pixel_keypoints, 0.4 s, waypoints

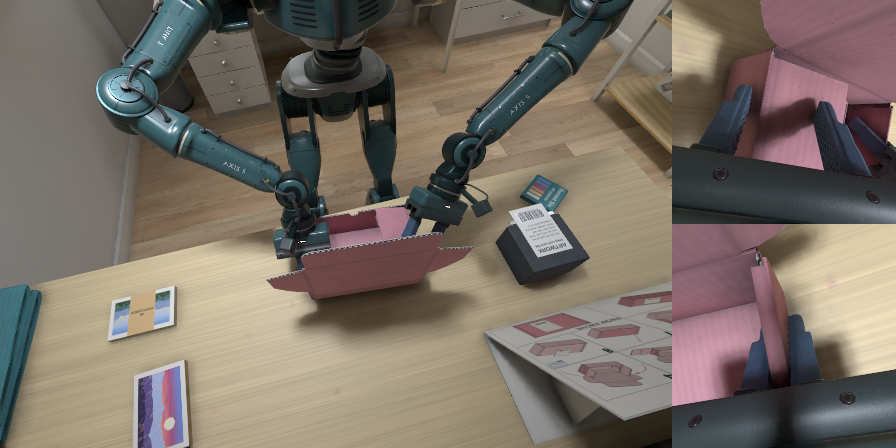R -56 119 712, 13 89 43, -99 15 -1, 10. L 163 50 666, -33 88 33, -87 -15 -47, 53. Base. Camera 697, -7 -50 -86

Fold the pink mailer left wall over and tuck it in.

R465514524479584521470586522 L604457500564533500591539500 B500500500
